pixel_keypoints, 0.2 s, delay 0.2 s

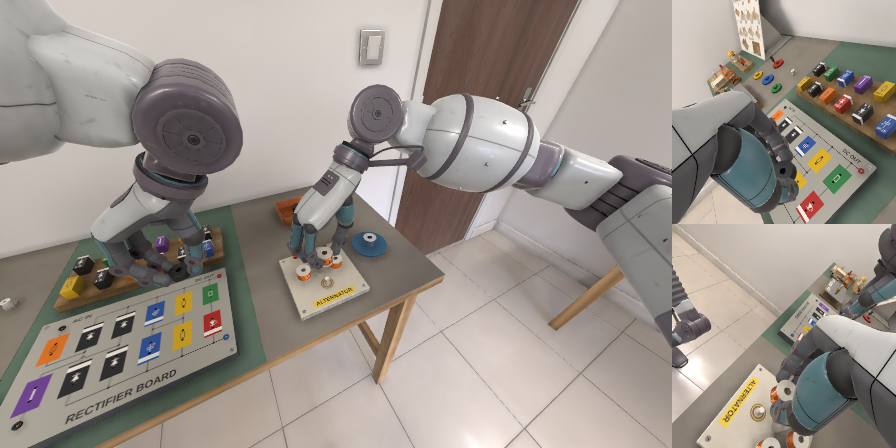R -19 56 438, 1 77 63, -81 38 -45, 23, tips 21 38 152, 30 81 154, 5 81 154. L -253 69 357, 0 77 63, 99 -11 13, 21, tips 21 -35 153, 30 -77 154, 5 -75 154. Base. Head -20 39. Camera 433, 0 -78 -63

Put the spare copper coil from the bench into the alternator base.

R488473522495542510484551525t501514496i500489497m500495498 L298470499350561496333564502t501489497i500508498m500502500 B500500500
